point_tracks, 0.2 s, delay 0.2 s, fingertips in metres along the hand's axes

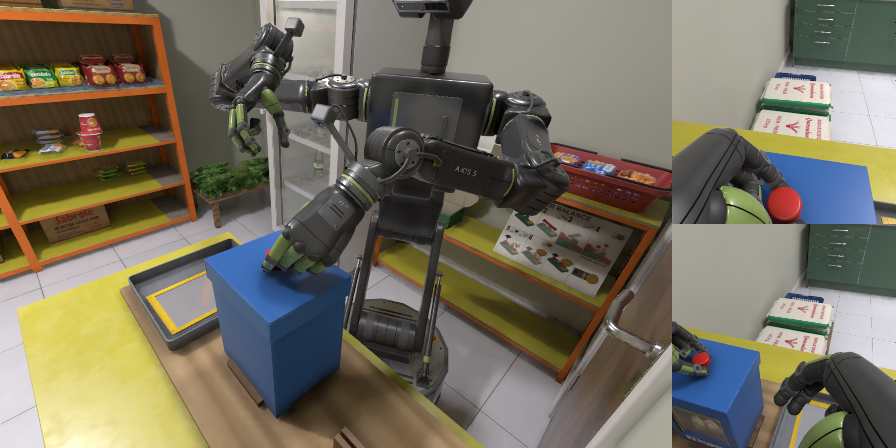R -123 -147 617, 36 93 6, -73 32 -61, 50, tips 15 15 124, 24 79 125, 6 80 125, -10 40 66, -22 39 59. L -86 49 478, -61 56 56, 34 -46 82, 9, tips 16 -31 124, 15 -64 125, 7 -45 63, -10 -43 56, -22 -42 51. Base. Camera 1360, 5 -86 -51
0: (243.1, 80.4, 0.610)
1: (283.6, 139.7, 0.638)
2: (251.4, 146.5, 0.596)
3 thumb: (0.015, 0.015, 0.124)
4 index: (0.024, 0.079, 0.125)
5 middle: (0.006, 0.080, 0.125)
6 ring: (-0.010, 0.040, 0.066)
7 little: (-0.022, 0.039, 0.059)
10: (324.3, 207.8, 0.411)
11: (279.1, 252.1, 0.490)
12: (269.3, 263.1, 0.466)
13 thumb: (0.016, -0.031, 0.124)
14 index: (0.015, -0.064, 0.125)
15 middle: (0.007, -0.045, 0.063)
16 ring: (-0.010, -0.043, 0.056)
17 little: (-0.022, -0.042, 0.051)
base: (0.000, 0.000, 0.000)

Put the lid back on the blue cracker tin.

0: (242.9, 80.6, 0.610)
1: (283.3, 139.8, 0.638)
2: (251.1, 146.7, 0.596)
7 little: (-0.021, 0.039, 0.059)
10: (324.5, 216.5, 0.417)
11: (278.9, 260.5, 0.493)
12: (272.2, 268.3, 0.476)
13 thumb: (0.016, -0.046, 0.120)
14 index: (0.017, -0.050, 0.120)
